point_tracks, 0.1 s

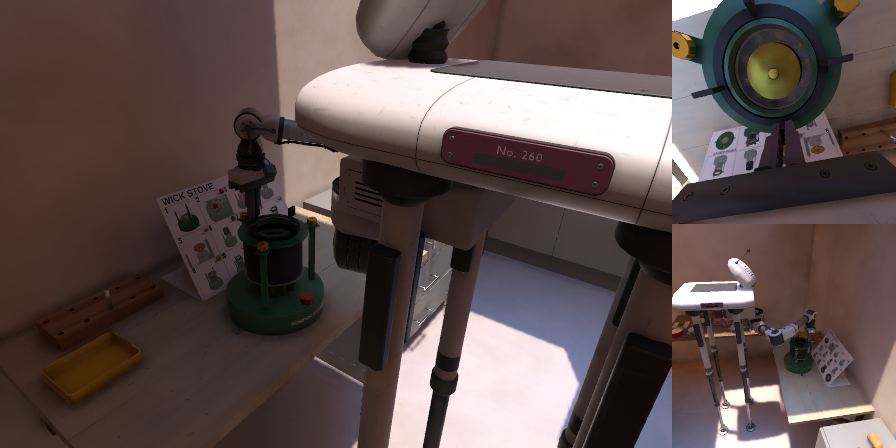R -210 -32 1125, -4 89 44, -59 34 -73, 5. Base. Camera 725, 3 -90 -44
0: (250.4, 165.5, 1.071)
1: (256.2, 208.9, 1.134)
2: (248.8, 212.1, 1.115)
base: (0.000, 0.000, 0.000)

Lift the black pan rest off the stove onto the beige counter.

0: (253.4, 155.7, 1.070)
1: (258.6, 200.2, 1.130)
2: (252.6, 202.4, 1.116)
